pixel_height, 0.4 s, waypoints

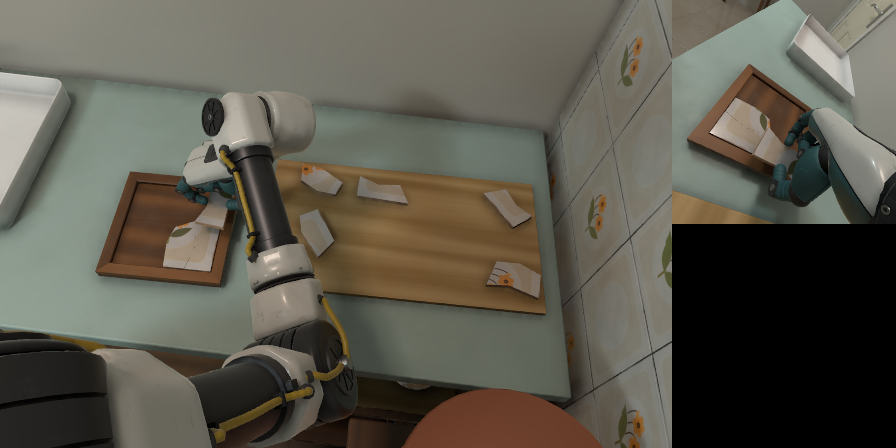R -151 728 476, 1 100 0, -99 0 17, 16, tips 17 25 107, 18 67 108, 6 45 62, -10 43 56, -22 41 51. Base. Camera 779, 4 85 52, 100 -4 0

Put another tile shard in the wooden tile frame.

R154230044500487501485t500508497i502491496m500500500r500500500l501500501 B500500500
